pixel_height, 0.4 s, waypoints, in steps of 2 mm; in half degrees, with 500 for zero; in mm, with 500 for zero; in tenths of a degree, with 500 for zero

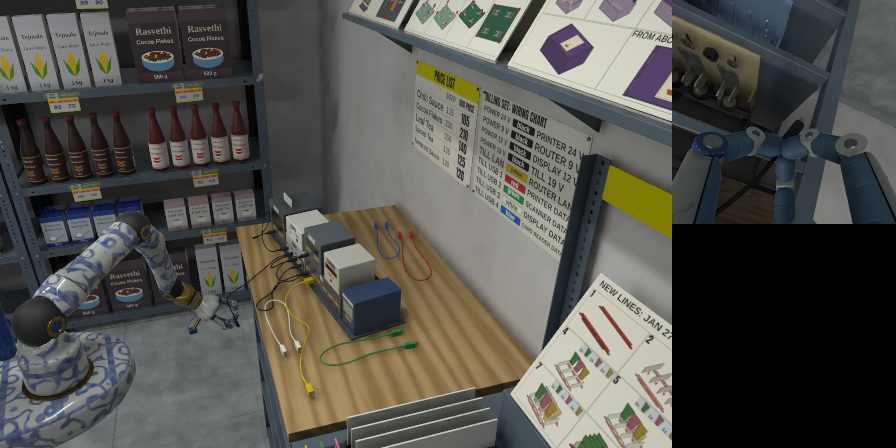R -365 1137 1464, 72 67 15, -17 -4 98, 1, tips 0 -9 134, 4 3 132, -9 7 134. Base. Camera 1790, -1 46 89, 100 2 0

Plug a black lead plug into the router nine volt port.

R228304364539533512499t500511492i489493490m513491488
